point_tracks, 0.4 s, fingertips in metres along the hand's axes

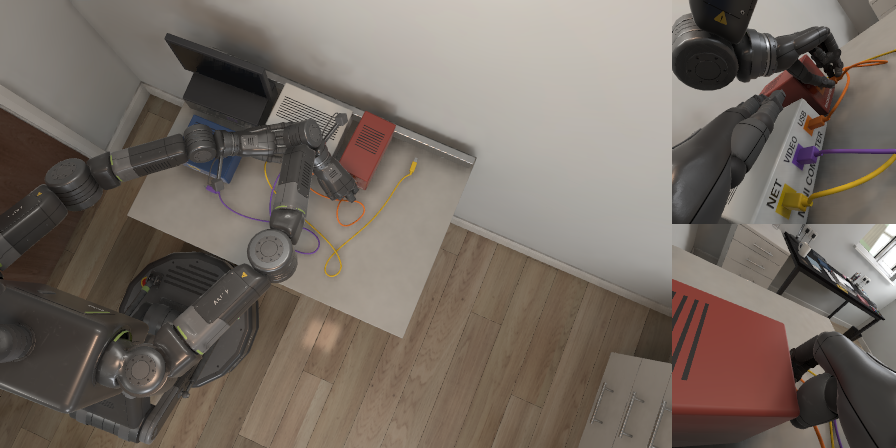R 27 -93 1342, 14 25 96, 64 72 -28, 8, tips 11 37 124, 24 59 126, 5 60 126, -10 43 55, -22 42 51. L -148 -189 1337, 41 1 91, -91 13 40, 29, tips 55 -104 75, 26 -143 97, 4 -153 102, -18 -145 97, -40 -123 85. Base. Camera 1363, 0 -15 -99
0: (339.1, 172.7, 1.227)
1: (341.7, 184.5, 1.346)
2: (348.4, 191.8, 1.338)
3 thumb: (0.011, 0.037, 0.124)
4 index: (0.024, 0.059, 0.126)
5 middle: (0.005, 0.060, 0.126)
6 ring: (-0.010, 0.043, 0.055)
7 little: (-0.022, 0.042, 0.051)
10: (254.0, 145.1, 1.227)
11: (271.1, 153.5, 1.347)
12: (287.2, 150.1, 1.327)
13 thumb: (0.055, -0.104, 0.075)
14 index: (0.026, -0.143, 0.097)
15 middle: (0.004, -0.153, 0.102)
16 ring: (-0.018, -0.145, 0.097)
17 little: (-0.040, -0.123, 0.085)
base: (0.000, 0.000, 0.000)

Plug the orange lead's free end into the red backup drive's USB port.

0: (338.6, 172.1, 1.227)
1: (342.1, 185.7, 1.345)
2: (346.9, 191.0, 1.339)
3 thumb: (0.019, 0.066, 0.110)
4 index: (0.021, 0.042, 0.119)
5 middle: (0.005, 0.043, 0.117)
6 ring: (-0.010, 0.042, 0.056)
7 little: (-0.021, 0.041, 0.052)
10: (254.2, 144.7, 1.228)
11: (271.2, 153.3, 1.348)
12: (287.4, 149.8, 1.328)
13 thumb: (0.055, -0.103, 0.075)
15 middle: (0.004, -0.154, 0.102)
16 ring: (-0.018, -0.145, 0.098)
base: (0.000, 0.000, 0.001)
